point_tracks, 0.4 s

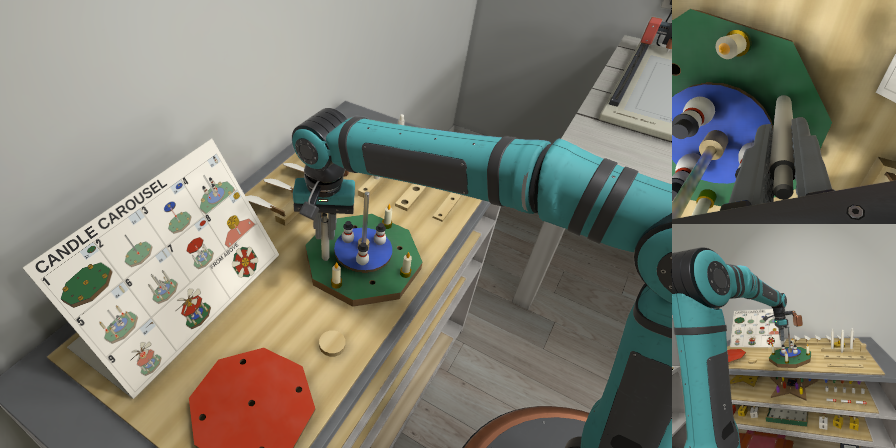R -22 16 1021, 0 71 70, -100 -4 4, 14. Base. Camera 834, 0 -72 -70
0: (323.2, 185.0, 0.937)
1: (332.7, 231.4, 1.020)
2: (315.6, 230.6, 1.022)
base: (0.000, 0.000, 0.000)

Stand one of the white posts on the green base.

0: (323.2, 188.8, 0.944)
1: (328.9, 234.7, 1.027)
2: (318.9, 234.2, 1.028)
